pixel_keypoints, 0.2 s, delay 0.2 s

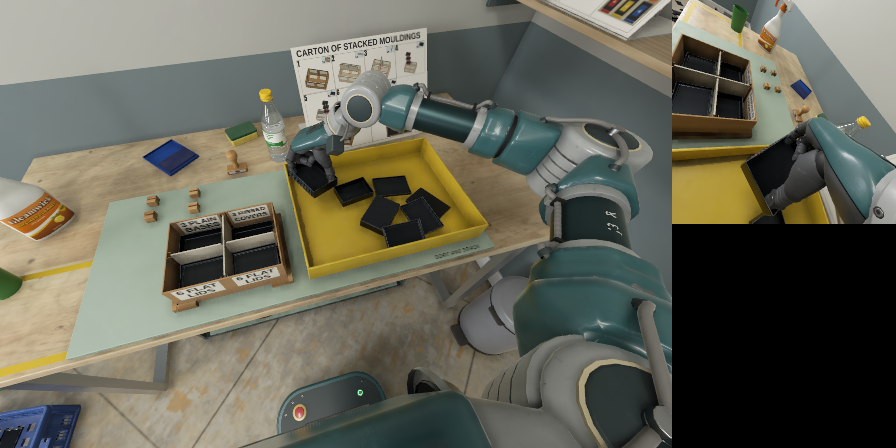R -59 -114 599, -3 58 82, -94 -29 17, 55, tips 11 -4 125, 13 90 125, 6 43 74, -10 40 67, -21 39 60. Base. Camera 577, 0 -56 -83

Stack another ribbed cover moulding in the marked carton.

R429383443462444476418454432t500485496i500513497r500500500l500500500 B500500500
